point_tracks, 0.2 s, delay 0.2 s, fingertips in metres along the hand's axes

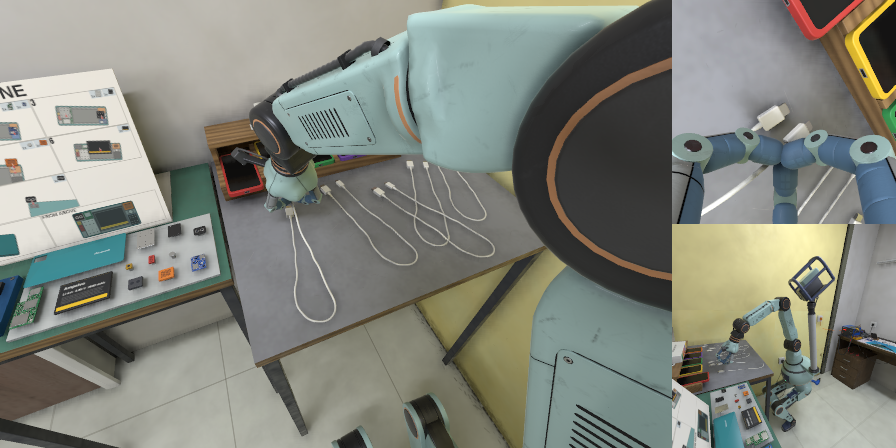R -92 -53 612, -13 31 94, 71 -63 30, 0, tips 0 -9 132, 4 3 131, -8 6 132. Base. Head -22 47. Camera 466, 0 -68 -73
0: (289.6, 169.4, 0.499)
1: (287.0, 200.2, 0.609)
2: (294.3, 194.3, 0.615)
3 thumb: (0.000, -0.009, 0.132)
4 index: (0.004, 0.003, 0.131)
5 middle: (-0.008, 0.006, 0.132)
base: (0.000, 0.000, 0.000)
head: (-0.391, 0.817)

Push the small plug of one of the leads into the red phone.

0: (253.1, 189.0, 0.492)
1: (251.0, 208.2, 0.604)
2: (257.9, 201.4, 0.609)
3 thumb: (0.000, -0.002, 0.128)
4 index: (-0.004, -0.002, 0.125)
5 middle: (0.001, 0.000, 0.125)
